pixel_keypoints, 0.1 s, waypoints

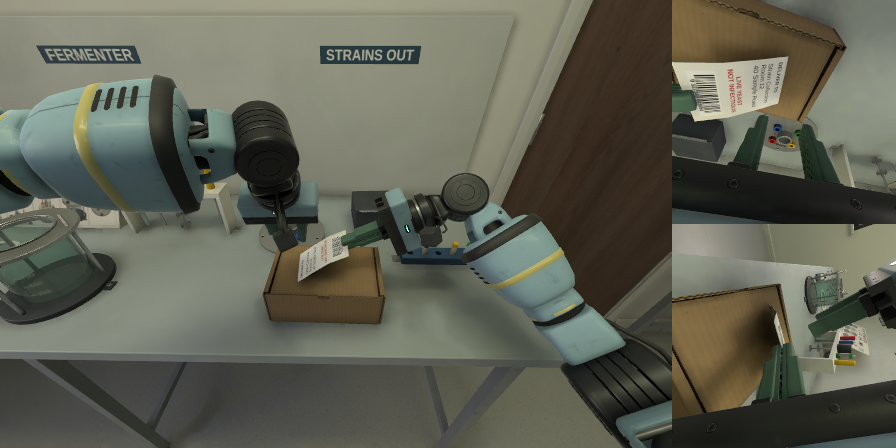R 23 33 475, -91 36 22, -42 -73 -54, 0. L -84 19 466, -1 53 85, -100 2 -2, 36. Base. Head 0 36. Camera 1275, 0 -81 -59

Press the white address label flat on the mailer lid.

R576493508516534507511523508 L452460512447520510476519509 B500500500
